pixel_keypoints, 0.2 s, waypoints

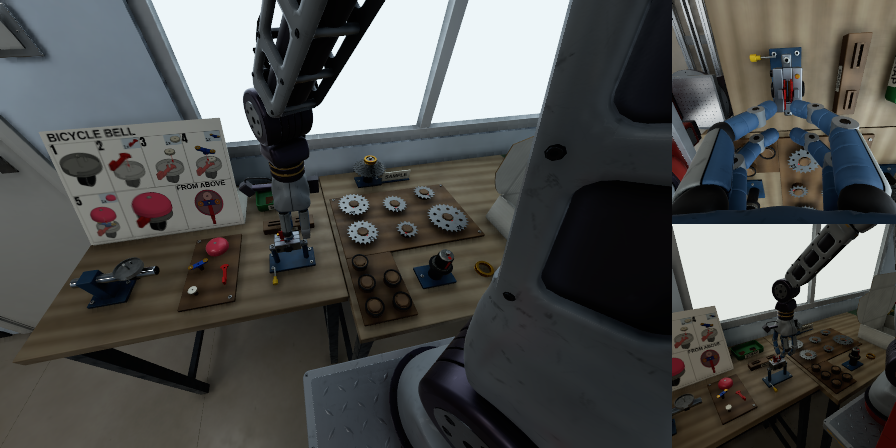R -88 10 510, -2 68 73, -18 -73 66, 14, tips 19 -15 146, 18 15 146, -18 14 147, -18 -14 146. Base. Camera 504, 0 -68 -73

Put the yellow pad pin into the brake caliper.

R446445458453520460456499472t500497500i500504500m500504500r500496500 B500500500
